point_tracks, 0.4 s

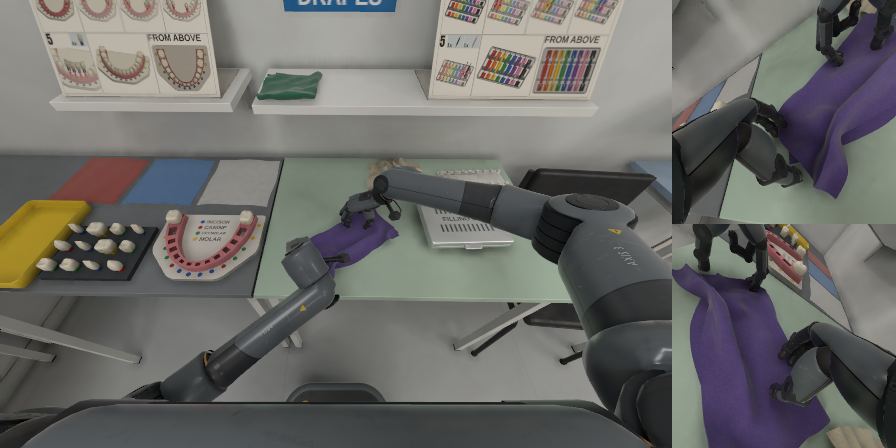R 68 0 792, 1 61 79, -97 -19 15, 39, tips 17 19 123, 26 75 124, 6 75 124, -13 40 67. L -81 113 704, 2 61 79, 35 74 -57, 65, tips 16 -7 124, 28 -91 124, 6 -85 124, -13 -40 67. Base. Head 0 52. Camera 1421, 0 -62 -79
0: (358.6, 197.2, 0.697)
1: (365.1, 224.8, 0.787)
2: (347.2, 221.4, 0.796)
3: (0.017, 0.019, 0.123)
4: (0.026, 0.075, 0.124)
5: (0.006, 0.075, 0.124)
6: (-0.013, 0.040, 0.067)
10: (301.6, 239.2, 0.609)
11: (311.1, 275.2, 0.680)
12: (302.8, 250.5, 0.729)
13: (0.016, -0.007, 0.124)
14: (0.028, -0.091, 0.124)
15: (0.006, -0.085, 0.124)
16: (-0.013, -0.040, 0.067)
base: (0.000, 0.000, 0.000)
head: (0.001, 0.909)

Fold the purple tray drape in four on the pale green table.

0: (358.6, 197.2, 0.698)
1: (365.2, 224.9, 0.788)
2: (347.0, 221.4, 0.797)
4: (0.026, 0.074, 0.125)
5: (0.006, 0.075, 0.125)
10: (301.3, 237.8, 0.614)
11: (311.5, 275.9, 0.681)
12: (301.9, 247.7, 0.738)
13: (0.016, -0.001, 0.123)
14: (0.028, -0.094, 0.125)
15: (0.006, -0.096, 0.124)
